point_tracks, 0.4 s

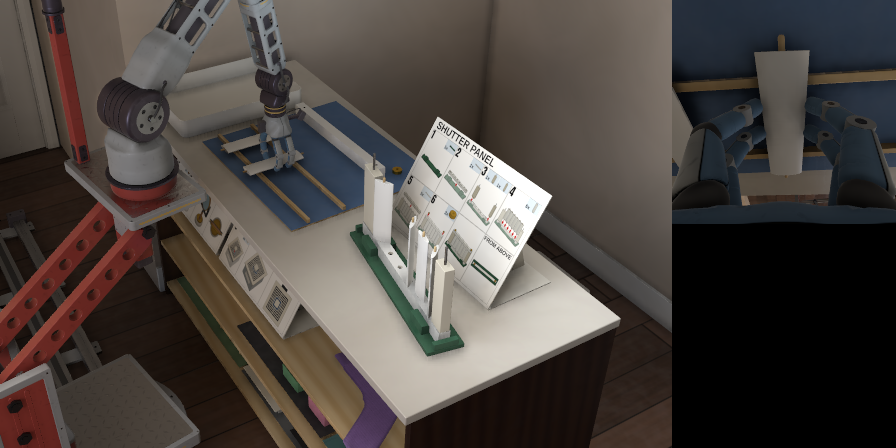R -165 -181 2604, 0 82 58, 51 50 -70, 45, tips 18 -30 146, 18 31 146, -18 31 146, -18 -30 146. Base. Camera 1404, 0 -81 -58
0: (274.9, 121.3, 2.534)
1: (271.2, 153.5, 2.627)
2: (281.9, 163.9, 2.581)
3: (0.018, -0.030, 0.146)
4: (0.018, 0.031, 0.146)
5: (-0.018, 0.031, 0.146)
6: (-0.018, -0.030, 0.146)
base: (0.000, 0.000, 0.000)

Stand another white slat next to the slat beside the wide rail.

0: (275.2, 116.6, 2.521)
1: (272.8, 150.1, 2.609)
2: (281.1, 158.2, 2.574)
3: (0.018, -0.024, 0.145)
4: (0.018, 0.021, 0.144)
5: (-0.018, 0.021, 0.145)
6: (-0.018, -0.020, 0.144)
